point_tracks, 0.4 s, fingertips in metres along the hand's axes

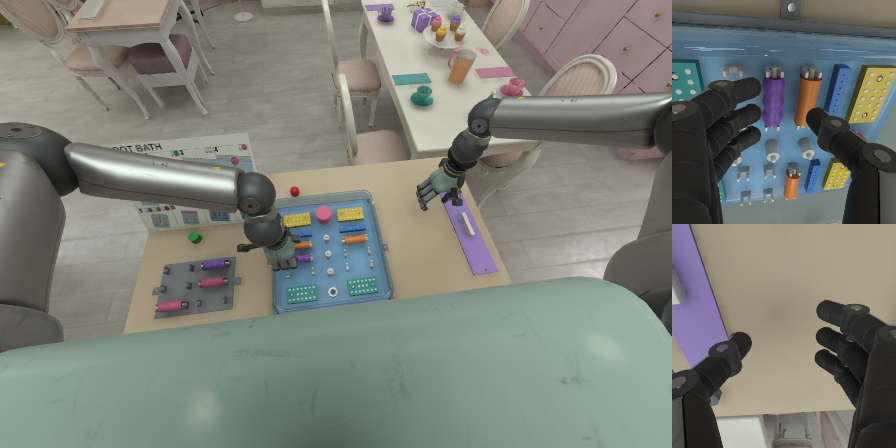R 316 -77 788, -1 47 88, -99 11 -6, 53, tips 0 -36 145, 23 34 147, 0 34 147, -23 34 147. L -141 78 701, -1 31 95, -12 -94 31, 36, tips 0 28 145, 23 -27 146, 0 -26 147, -23 -27 146. Base. Camera 781, 0 -47 -89
0: (448.7, 175.2, 0.682)
1: (444.1, 197.9, 0.791)
2: (422.3, 200.2, 0.786)
3 thumb: (0.000, -0.036, 0.145)
4 index: (0.023, 0.034, 0.147)
5 middle: (0.000, 0.034, 0.147)
6 ring: (-0.023, 0.034, 0.147)
10: (276.4, 240.0, 0.587)
11: (285.1, 240.7, 0.710)
12: (286.4, 259.9, 0.693)
13 thumb: (0.000, 0.028, 0.145)
14 index: (0.023, -0.027, 0.146)
15 middle: (0.000, -0.026, 0.147)
16 ring: (-0.023, -0.027, 0.146)
base: (0.000, 0.000, 0.000)

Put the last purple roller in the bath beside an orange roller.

0: (448.3, 175.2, 0.681)
1: (443.7, 197.9, 0.790)
2: (422.0, 200.1, 0.785)
6 ring: (-0.023, 0.033, 0.147)
10: (235.6, 231.8, 0.586)
11: (251.7, 240.4, 0.706)
12: (251.1, 259.3, 0.680)
13 thumb: (0.000, 0.028, 0.144)
15 middle: (0.000, -0.027, 0.146)
